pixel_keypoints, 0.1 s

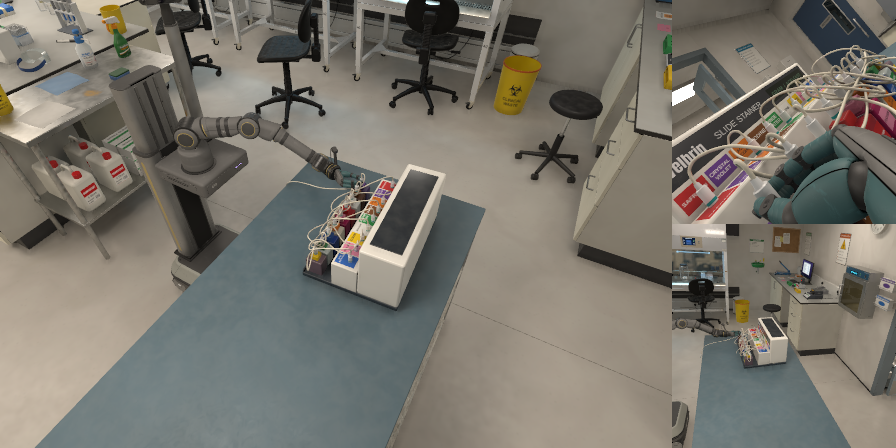R 93 -164 1551, 97 15 -18, -23 66 -71, 6, tips 18 30 104, 18 50 105, 7 49 106. Base. Camera 1977, -1 -69 -72

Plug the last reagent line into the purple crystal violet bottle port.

R493433507523438505522442511t501537476i498478490m497478488 B500500500
